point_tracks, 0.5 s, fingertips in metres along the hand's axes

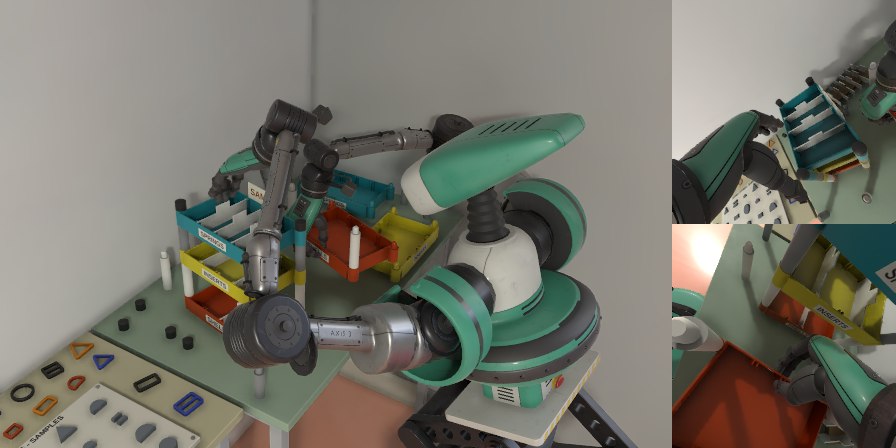R -40 54 1553, 29 63 72, -72 64 -27, 8, tips 15 34 124, 24 57 125, 6 58 125, -10 43 56, -22 42 51. L -148 -36 1250, -3 84 53, 79 35 -51, 96, tips 15 12 123, 21 -106 124, 4 -106 125, -13 -107 122, -28 -104 102. Base. Camera 978, 3 -84 -53
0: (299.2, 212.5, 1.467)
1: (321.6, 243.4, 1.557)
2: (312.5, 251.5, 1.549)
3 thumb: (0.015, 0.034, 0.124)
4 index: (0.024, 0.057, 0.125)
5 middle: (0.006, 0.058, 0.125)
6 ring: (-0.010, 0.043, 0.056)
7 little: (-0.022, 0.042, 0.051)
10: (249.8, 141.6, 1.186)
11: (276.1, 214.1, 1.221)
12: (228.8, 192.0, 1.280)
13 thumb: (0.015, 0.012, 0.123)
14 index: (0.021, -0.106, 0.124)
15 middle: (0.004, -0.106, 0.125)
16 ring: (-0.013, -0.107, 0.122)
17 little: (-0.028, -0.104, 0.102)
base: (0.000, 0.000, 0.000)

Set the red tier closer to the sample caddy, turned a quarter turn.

0: (310.0, 245.2, 1.422)
1: (324.8, 272.0, 1.521)
2: (320.3, 279.4, 1.513)
3 thumb: (0.017, 0.050, 0.119)
4 index: (0.022, 0.048, 0.122)
5 middle: (0.006, 0.051, 0.122)
7 little: (-0.021, 0.041, 0.052)
10: (250.0, 141.7, 1.186)
11: (276.3, 214.1, 1.221)
12: (228.9, 192.0, 1.280)
